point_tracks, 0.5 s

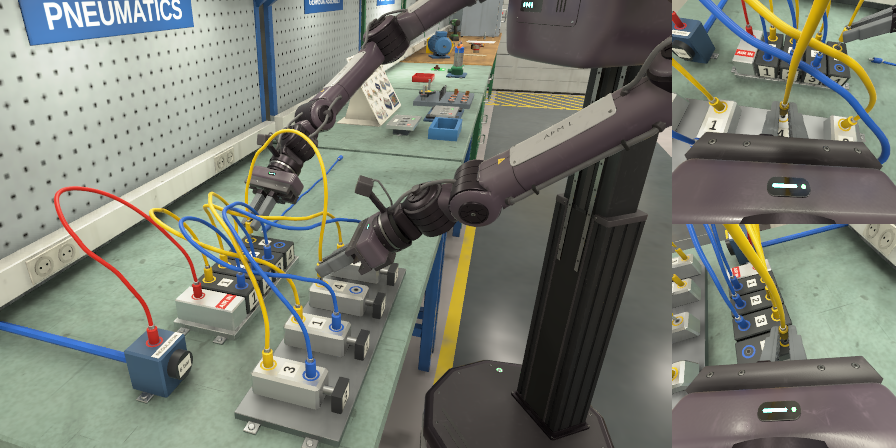R -170 -3 975, -43 83 -36, -85 -23 48, 12. L -17 72 820, -78 45 44, 25 -42 87, 12. Base. Camera 510, 0 -90 -43
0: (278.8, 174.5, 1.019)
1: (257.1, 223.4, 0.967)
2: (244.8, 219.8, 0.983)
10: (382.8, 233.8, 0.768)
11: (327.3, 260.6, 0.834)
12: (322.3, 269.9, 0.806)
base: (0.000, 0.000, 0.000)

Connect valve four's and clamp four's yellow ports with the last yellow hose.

0: (280.5, 180.7, 1.026)
1: (256.6, 229.1, 0.979)
2: (249.0, 226.8, 0.989)
10: (383.2, 241.6, 0.774)
11: (327.8, 270.2, 0.835)
12: (324.7, 276.2, 0.818)
